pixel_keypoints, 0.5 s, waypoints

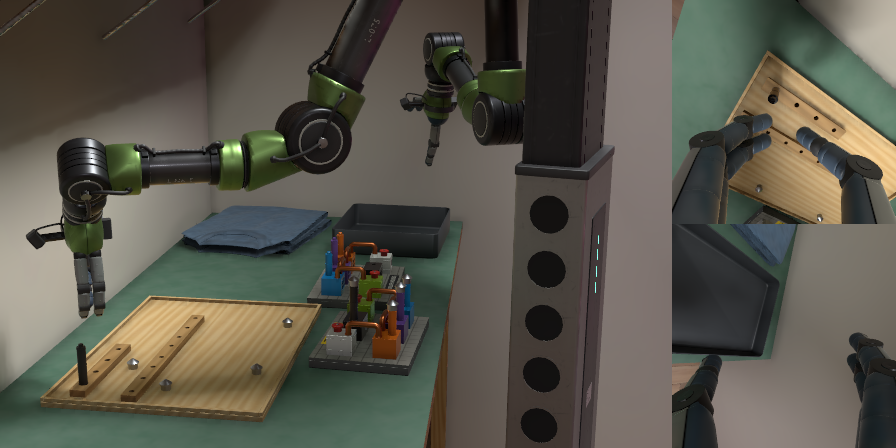R 201 -213 2373, -21 47 86, -19 -88 44, 126, tips 0 -75 146, 12 74 147, -12 74 147. L -385 123 1591, 1 97 26, -34 -24 91, 24, tips 0 21 145, 12 -20 147, -12 -20 146. Base. Camera 1481, 0 -97 -25

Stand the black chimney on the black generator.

R600319500592402500578324500t500500500i500500500m500500500 L239540493244645491246657494t500500500i500500500m500500500
